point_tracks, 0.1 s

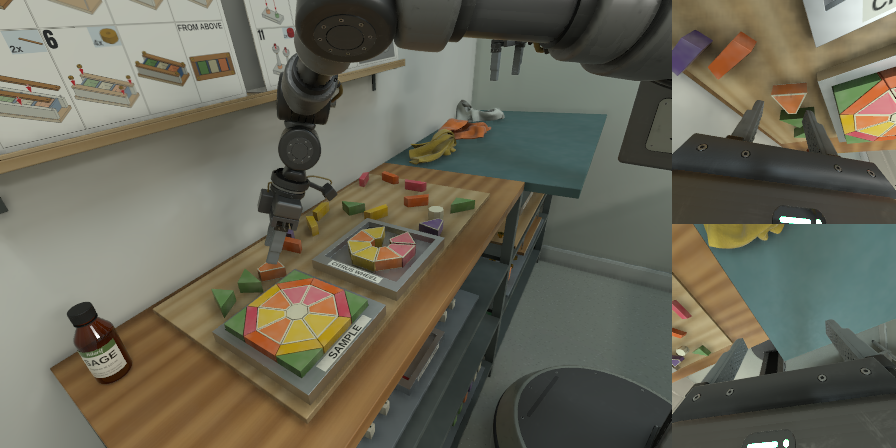R 497 -442 1027, 10 88 47, 77 -36 52, 110. L -125 48 683, -30 88 37, 22 45 -87, 55. Base. Camera 420, -10 -88 -47
0: (510.2, 25.5, 0.970)
1: (492.5, 75.5, 0.993)
2: (515.6, 69.3, 1.061)
10: (286.1, 191.5, 0.638)
11: (272.0, 257.9, 0.650)
12: (269.7, 238.3, 0.715)
base: (0.000, 0.000, 0.000)

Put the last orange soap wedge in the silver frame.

0: (510.3, 25.4, 0.970)
1: (492.6, 75.4, 0.992)
2: (515.7, 69.1, 1.060)
10: (286.2, 192.7, 0.638)
11: (271.8, 258.9, 0.650)
12: (269.5, 239.2, 0.716)
